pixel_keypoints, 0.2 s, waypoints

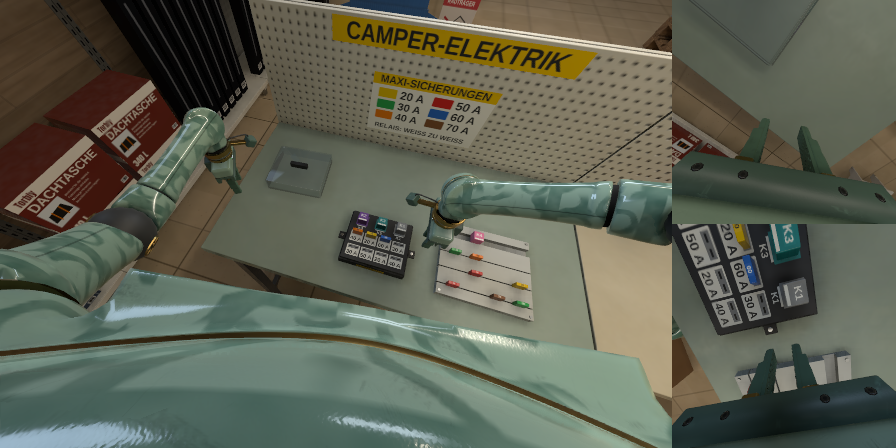R 251 42 664, -1 47 88, 30 -84 45, 23. L -300 -124 735, 0 47 88, 21 86 -46, 40. Base. Camera 686, 0 -47 -88

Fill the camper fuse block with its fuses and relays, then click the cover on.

R628493495606535495608515495 L384395500 B500500500
